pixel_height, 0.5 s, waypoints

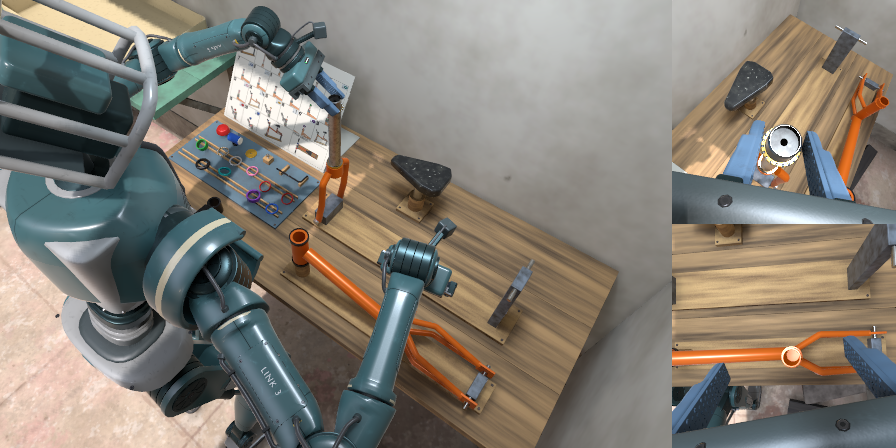R 155 799 435, 19 91 37, 89 0 -46, 110. L -1 681 789, 68 71 -18, -25 0 -97, 38. Base. Camera 1106, 0 82 57, 100 0 0

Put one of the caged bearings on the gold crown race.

R417276307 L334136322499497501494 B500501501
